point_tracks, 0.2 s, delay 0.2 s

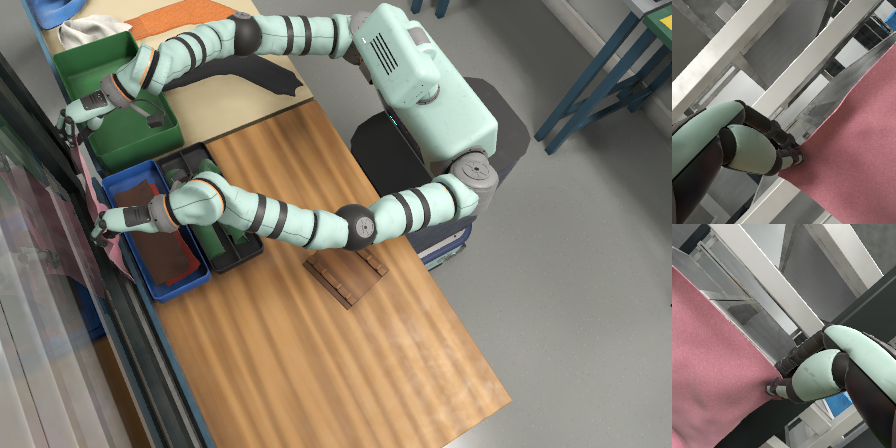R -493 -157 969, -54 57 62, -69 13 -72, 0, tips 13 33 105, 18 42 105, 4 42 105. L -405 25 895, -67 48 57, 67 5 74, 0, tips 17 -37 104, 20 -44 106, 4 -38 104. Base. Camera 1938, 8 -40 -91
0: (88.8, 93.6, 0.895)
1: (78.8, 139.5, 0.977)
2: (67.6, 139.6, 0.962)
3: (0.013, 0.033, 0.105)
4: (0.018, 0.042, 0.105)
5: (0.004, 0.042, 0.105)
10: (132.8, 203.0, 0.826)
11: (107.8, 237.8, 0.902)
12: (96.2, 237.5, 0.887)
13: (0.017, -0.037, 0.104)
14: (0.020, -0.044, 0.106)
15: (0.004, -0.038, 0.104)
base: (0.000, 0.000, 0.000)

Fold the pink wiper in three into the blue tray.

0: (91.6, 92.5, 0.895)
1: (81.5, 138.5, 0.977)
2: (70.4, 138.6, 0.963)
3: (0.016, 0.058, 0.094)
4: (0.016, 0.027, 0.098)
5: (0.004, 0.033, 0.101)
10: (136.4, 201.0, 0.827)
11: (112.0, 236.1, 0.904)
12: (100.5, 235.7, 0.889)
13: (0.015, -0.058, 0.094)
14: (0.017, -0.030, 0.099)
15: (0.004, -0.035, 0.102)
